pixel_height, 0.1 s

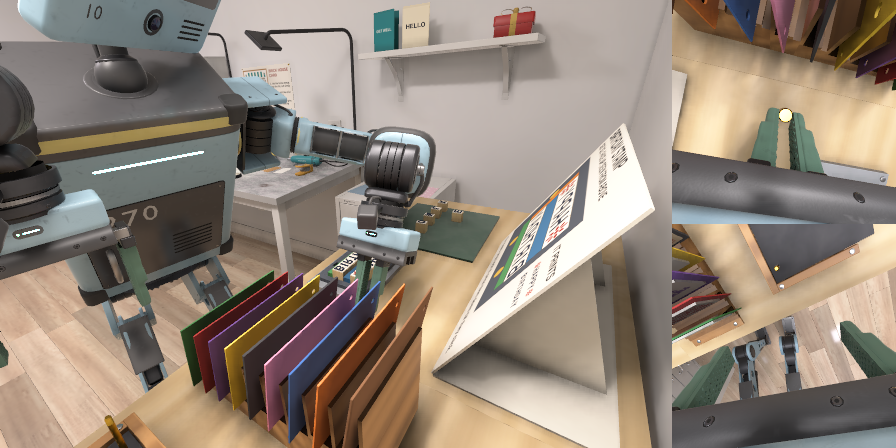R -278 205 259, 0 100 0, -74 0 -67, 110. L 24 314 399, -24 91 -33, -82 -1 58, 13. Base. Camera 366, -3 41 91, 100 7 0

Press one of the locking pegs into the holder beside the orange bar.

R075318161 L371276065500500500487 B500500500
